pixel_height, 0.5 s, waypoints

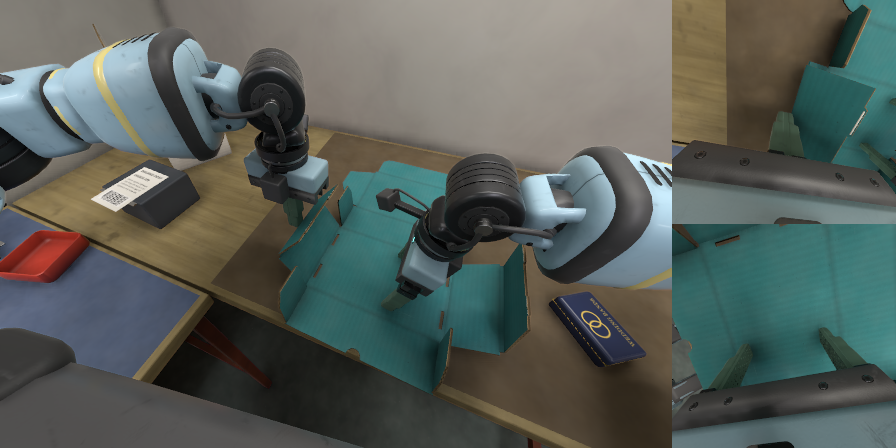R 107 377 213, -22 97 10, 41 0 91, 93. L -71 315 295, -1 100 1, 92 1 -40, 0. Base. Head 13 48. Camera 394, 0 75 67, 100 0 0

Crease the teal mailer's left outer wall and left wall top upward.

R396281002500500499501 L308219086499500499501 B500500500 E500500
